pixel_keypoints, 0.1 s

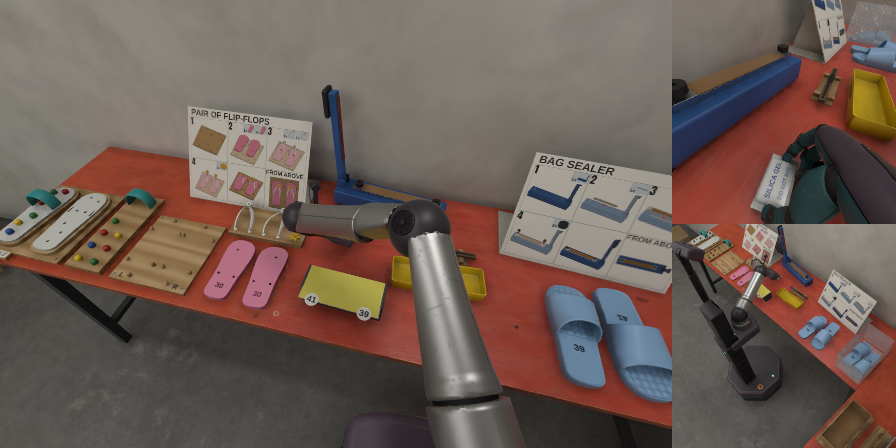R 30 27 965, 5 24 97, 99 8 -7, 36, tips 15 12 124, 15 82 126, 7 44 72, -10 40 64, -21 40 58. Base. Head 14 48. Camera 1526, 0 -67 -74

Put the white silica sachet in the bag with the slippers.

R507498500503510499514512501t501512499i501488499m500500497r500500497l501500498 B500500500 E500500
